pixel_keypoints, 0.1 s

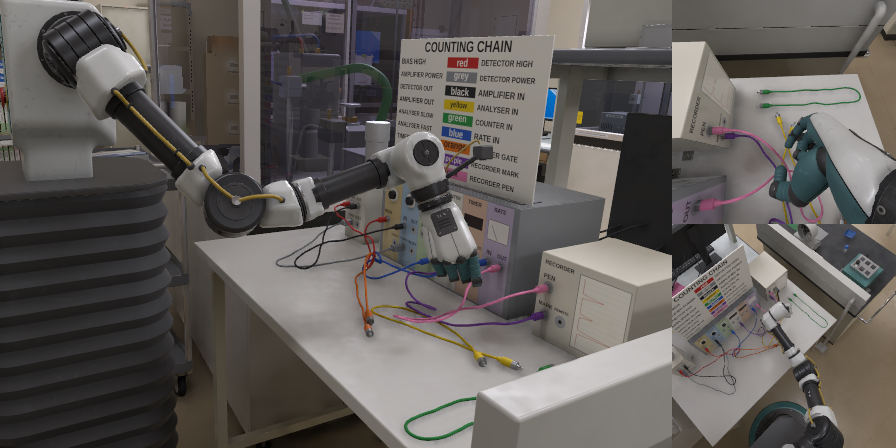R 232 85 977, 38 69 61, 10 63 -77, 16, tips 17 25 106, 17 68 108, 7 43 74, -10 40 66, -21 39 59. Base. Camera 1266, 3 -96 -27

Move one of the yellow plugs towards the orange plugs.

R623500487629566491639589486t500500500i500500500m500500500r500500500l500500499
